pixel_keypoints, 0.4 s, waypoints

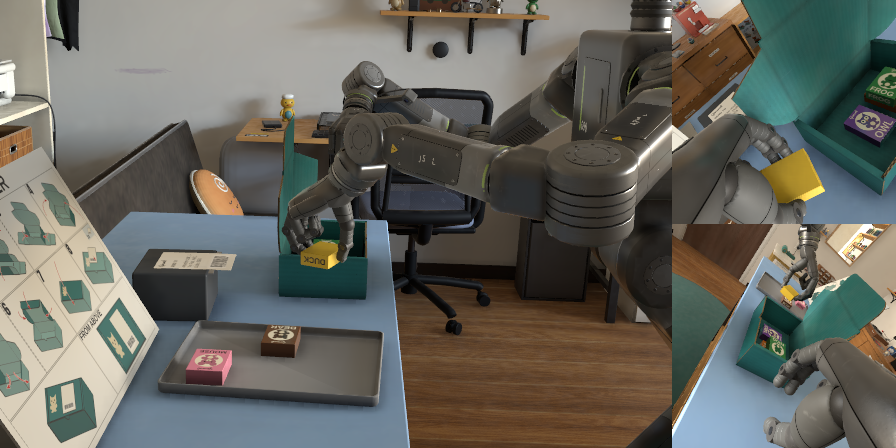R 38 -97 1631, -8 100 3, -18 2 -98, 32, tips 15 24 124, 23 70 125, 6 70 125, -10 40 66, -21 39 59. L -19 39 1239, 6 89 45, 90 14 -41, 41, tips 15 -18 124, 23 -74 125, 6 -74 125, -10 -43 56, -22 -42 51. Base. Camera 1341, 3 -96 -27

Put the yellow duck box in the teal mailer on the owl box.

R523334500520426502515424499t499500501i500500500m500500500r500500501l500500500 L489397611502497618475496598t501489498i499506499m499505498r500500500l500500500 B500500500
